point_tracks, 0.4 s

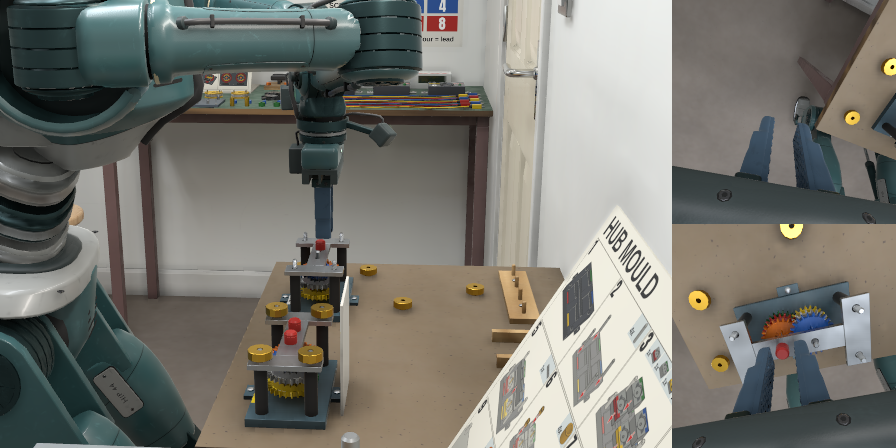R -16 3 1334, 1 96 29, -8 29 -95, 21. L -41 -108 1553, 1 96 28, 9 28 -96, 20. Base. Camera 485, -1 -96 -28
0: (322.1, 139.5, 1.300)
1: (324.6, 221.2, 1.354)
2: (322.0, 229.8, 1.315)
10: (308.0, 79.9, 1.519)
11: (310.4, 157.7, 1.534)
12: (308.7, 152.5, 1.572)
base: (0.000, 0.000, 0.000)

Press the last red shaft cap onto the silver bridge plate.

0: (368.5, 139.8, 1.246)
1: (373.2, 224.1, 1.303)
2: (371.6, 234.7, 1.257)
10: (308.1, 79.8, 1.519)
11: (310.5, 157.7, 1.534)
12: (308.8, 152.4, 1.572)
